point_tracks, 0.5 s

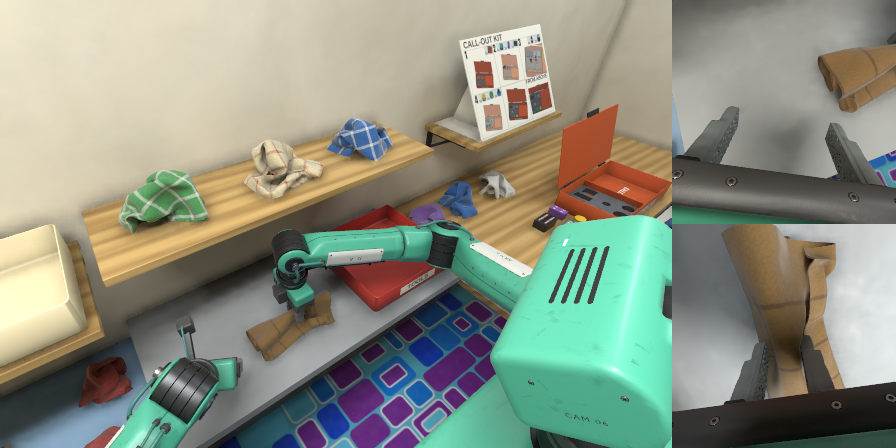R -99 216 907, -2 76 65, 56 55 -62, 31. L -240 282 730, -12 21 97, 99 -7 14, 85. Base. Camera 1605, -1 -79 -61
0: (291.7, 278.7, 0.830)
1: (289.4, 304.2, 0.923)
2: (299.5, 318.6, 0.891)
10: (198.7, 377.9, 0.614)
11: (240.4, 363.1, 0.737)
12: (185.3, 369.4, 0.723)
base: (0.000, 0.000, 0.000)

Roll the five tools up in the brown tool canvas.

0: (291.8, 279.7, 0.831)
1: (289.7, 305.3, 0.924)
2: (299.0, 318.7, 0.895)
10: (198.4, 372.4, 0.648)
11: (247.9, 370.5, 0.757)
12: (199.2, 362.7, 0.768)
